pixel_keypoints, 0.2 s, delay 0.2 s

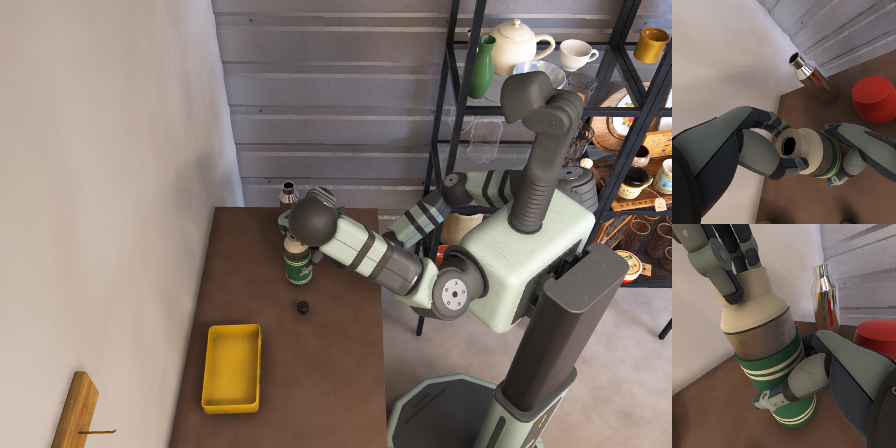R -107 101 1701, -86 51 10, -35 -71 61, 68, tips 13 -2 105, 18 82 106, 4 75 107, -10 76 103. L -103 32 1618, 0 65 76, 67 56 -49, 39, tips 15 -13 104, 20 -65 105, 4 -65 105, -9 -36 47. Base. Camera 1425, 0 -66 -76

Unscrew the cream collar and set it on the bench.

R497521501464570504456539499t499526501i500490502m500488499r500494500 L457470500467517509451516492t500470491i498516496m500517495r500500500 B500500500
